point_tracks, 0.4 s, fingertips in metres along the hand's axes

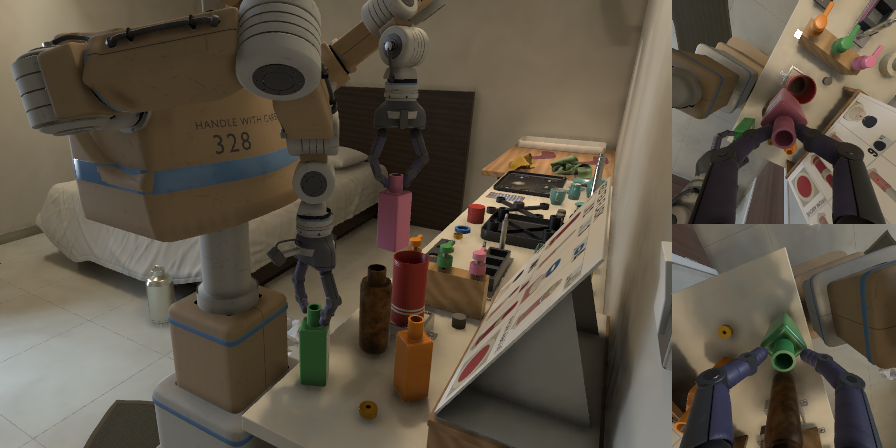R -37 151 791, -1 94 33, -62 -27 74, 38, tips 0 -27 146, 0 27 147. L 114 -82 864, -1 94 33, 100 -1 6, 19, tips 0 18 145, 0 -17 145. Base. Camera 544, 1 -94 -33
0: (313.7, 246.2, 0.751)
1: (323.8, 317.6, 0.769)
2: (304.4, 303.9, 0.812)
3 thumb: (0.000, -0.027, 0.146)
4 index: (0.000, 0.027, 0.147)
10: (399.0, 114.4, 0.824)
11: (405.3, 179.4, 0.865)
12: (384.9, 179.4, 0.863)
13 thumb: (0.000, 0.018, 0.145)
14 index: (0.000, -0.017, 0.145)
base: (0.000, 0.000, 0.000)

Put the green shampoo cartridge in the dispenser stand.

0: (313.6, 246.3, 0.751)
1: (320.7, 315.5, 0.776)
2: (307.1, 305.9, 0.806)
3 thumb: (0.000, -0.017, 0.144)
4 index: (0.000, 0.012, 0.143)
10: (399.0, 114.3, 0.824)
11: (401.4, 179.2, 0.864)
12: (388.8, 179.2, 0.863)
13 thumb: (0.000, -0.001, 0.137)
14 index: (0.000, 0.010, 0.132)
